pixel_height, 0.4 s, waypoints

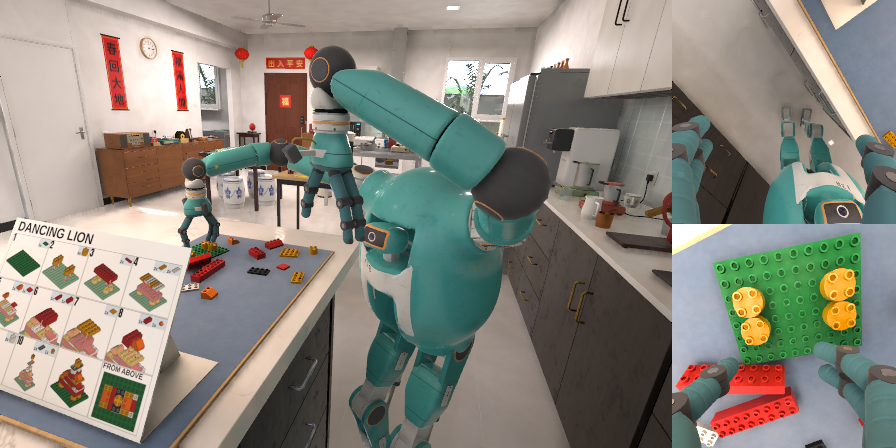R -431 425 1083, 0 100 1, 60 -1 80, 70, tips 0 -50 146, 12 35 147, -12 39 147. L -7 181 572, 0 100 0, -57 0 82, 126, tips 0 75 145, 12 -74 147, -12 -74 147. Base. Camera 502, 1 31 95, 100 -4 0

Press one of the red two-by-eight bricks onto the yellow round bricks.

R200238082500500500541t500482500i500532500m500525500 L327219322500500500500 B500500500
